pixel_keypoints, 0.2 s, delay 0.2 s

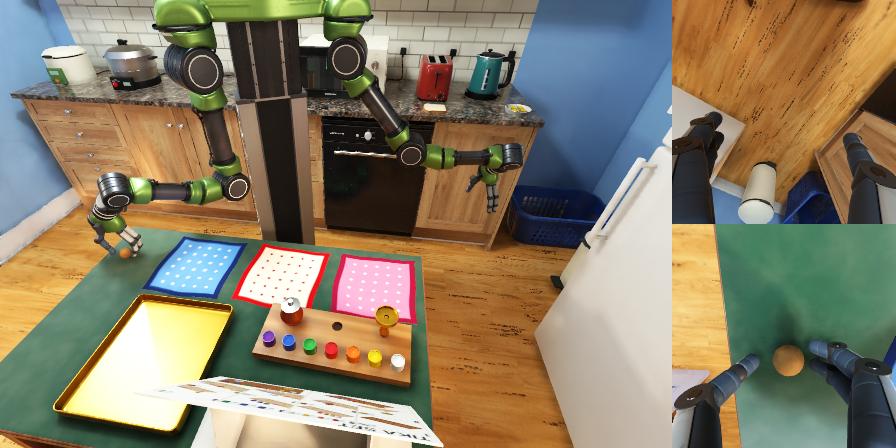R -666 83 1028, 0 78 63, 100 1 -1, 54, tips 0 -36 145, 12 35 147, -12 35 147. L 583 -101 1330, 0 77 63, -32 -60 73, 126, tips 0 75 145, 12 -74 147, -12 -74 147. Base. Camera 1534, 0 -78 -63

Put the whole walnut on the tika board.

R271493500279538500298538500t500505500i500495500m500495500 L650423500 B500500500
